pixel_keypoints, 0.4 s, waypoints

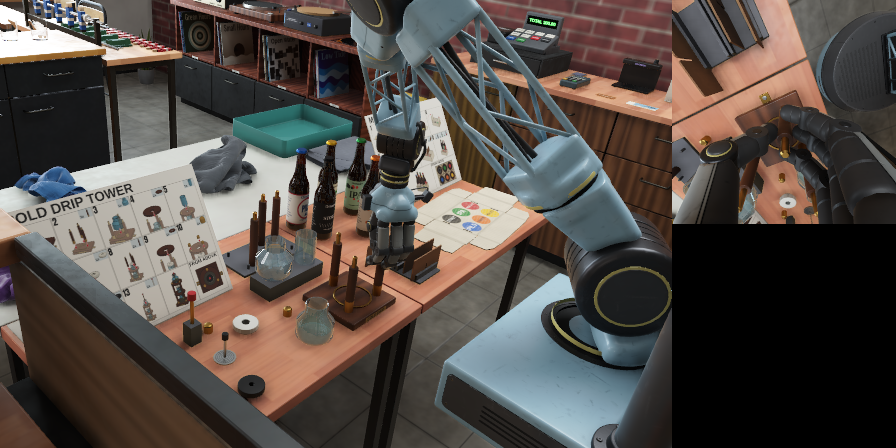R 103 70 1297, -10 88 46, 36 46 -81, 18, tips 0 -20 176, 30 4 173, 0 22 179, -30 4 173. Base. Camera 772, 10 -88 -46

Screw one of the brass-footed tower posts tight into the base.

R553473500534540495556550505t500492500i500516504m500505500r500515504 B500500500
